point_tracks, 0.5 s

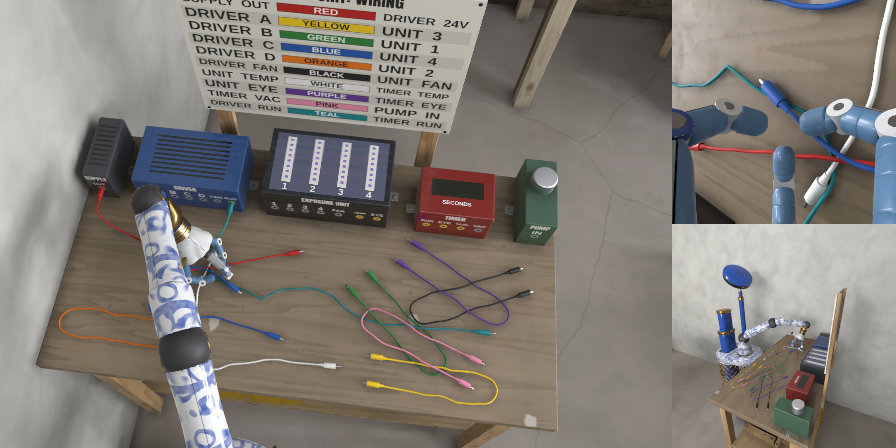R -260 115 1535, 48 63 61, -68 -17 71, 27, tips 0 -22 132, 19 11 132, -19 11 133. Base. Camera 1478, 0 -42 -91
0: (187.9, 241.1, 1.462)
1: (226.2, 276.0, 1.518)
2: (214.6, 271.3, 1.552)
3: (0.000, -0.022, 0.132)
4: (0.019, 0.011, 0.132)
5: (-0.019, 0.011, 0.133)
base: (0.000, 0.000, 0.000)

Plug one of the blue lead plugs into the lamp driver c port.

0: (198.2, 247.6, 1.469)
1: (234.2, 284.0, 1.523)
2: (223.0, 278.3, 1.558)
3: (0.000, -0.021, 0.132)
5: (-0.019, 0.011, 0.132)
